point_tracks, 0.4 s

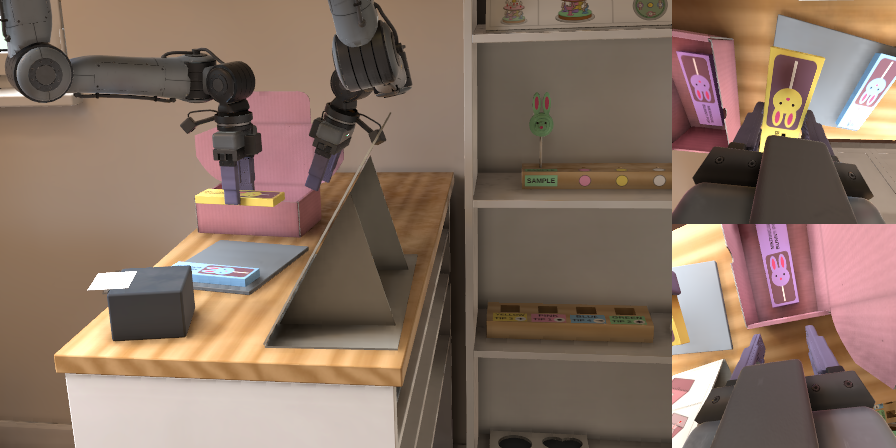R -34 -90 1853, -32 87 37, 30 -28 91, 60. L -180 -57 1736, 5 96 28, -34 28 -90, 54. Base. Camera 534, -5 -96 -28
0: (337.3, 122.9, 1.808)
1: (311.6, 182.6, 1.817)
2: (324.5, 173.2, 1.890)
10: (233.8, 129.3, 1.703)
11: (230.2, 197.7, 1.703)
12: (247.3, 187.9, 1.769)
base: (0.000, 0.000, 0.000)

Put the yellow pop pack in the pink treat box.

0: (337.3, 122.9, 1.809)
1: (311.7, 182.6, 1.817)
2: (324.5, 173.1, 1.890)
10: (246.6, 117.7, 1.821)
11: (244.1, 181.5, 1.821)
12: (257.6, 173.1, 1.887)
